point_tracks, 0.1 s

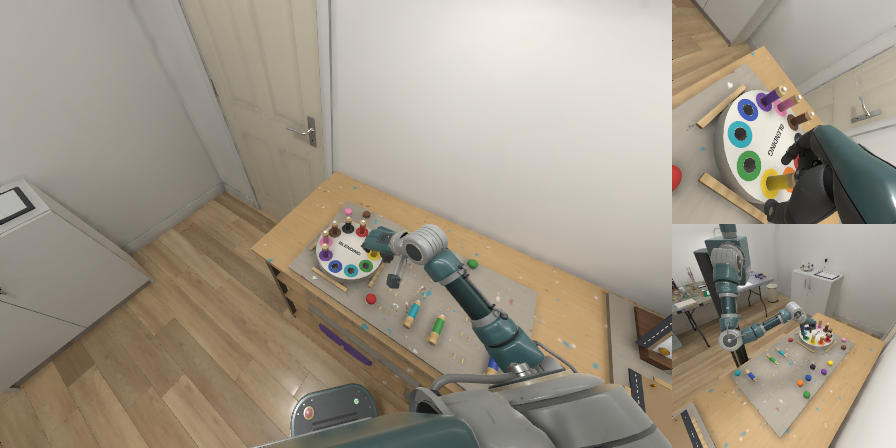R 124 95 696, 13 45 88, -82 -46 35, 29, tips 15 16 124, 15 77 126, 6 44 74, -10 41 66, -22 38 58. Base. Camera 716, 0 -63 -78
0: (376.6, 238.9, 0.590)
1: (382.6, 258.0, 0.687)
2: (368.5, 249.9, 0.704)
3: (0.015, 0.016, 0.124)
4: (0.015, 0.077, 0.126)
5: (0.006, 0.044, 0.074)
6: (-0.010, 0.041, 0.066)
7: (-0.022, 0.038, 0.058)
base: (0.000, 0.000, 0.000)

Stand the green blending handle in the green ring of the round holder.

0: (405.2, 242.8, 0.594)
1: (403.0, 269.5, 0.678)
2: (388.1, 261.1, 0.696)
4: (0.014, 0.077, 0.125)
6: (-0.010, 0.040, 0.065)
7: (-0.021, 0.039, 0.058)
